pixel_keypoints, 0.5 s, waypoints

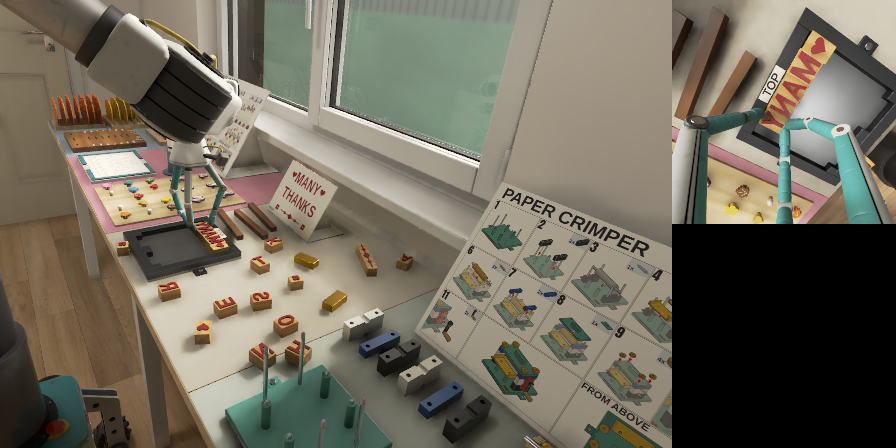R -324 1 980, -9 90 42, -79 19 -58, 22, tips 0 -37 200, 6 5 199, -6 5 200. Base. Camera 495, 9 -89 -44

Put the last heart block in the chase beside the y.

R356425500372495507344504493t500490500i511505500m490504500 B500500500
